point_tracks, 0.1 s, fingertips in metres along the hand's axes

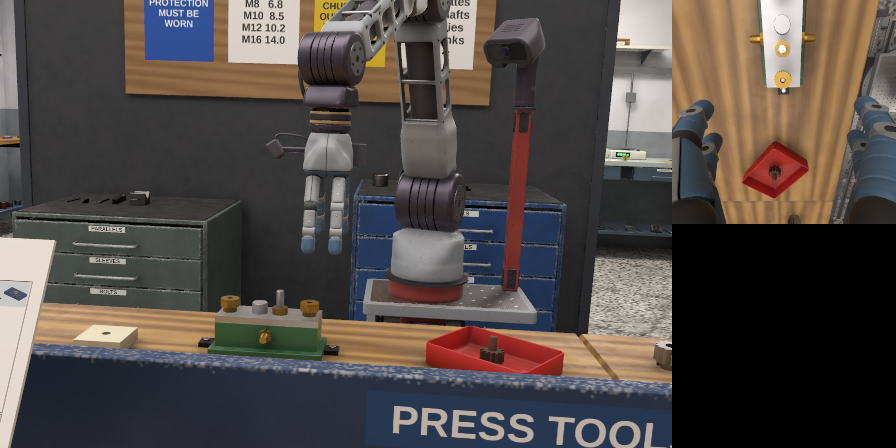R -14 16 1002, -3 99 16, 8 -16 98, 126, tips 18 -74 147, 18 74 147, -18 74 147, -18 -74 147. Camera 363, 3 -99 -17
0: (328.3, 151.7, 0.983)
1: (320.9, 243.6, 0.930)
2: (329.9, 225.8, 1.074)
3 thumb: (0.018, -0.074, 0.147)
4 index: (0.018, 0.074, 0.147)
5 middle: (-0.018, 0.074, 0.147)
6 ring: (-0.018, -0.074, 0.147)

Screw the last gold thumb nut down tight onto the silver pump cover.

0: (328.3, 148.9, 0.982)
1: (320.9, 240.8, 0.930)
2: (330.0, 223.2, 1.073)
3 thumb: (0.019, -0.074, 0.147)
4 index: (0.018, 0.074, 0.146)
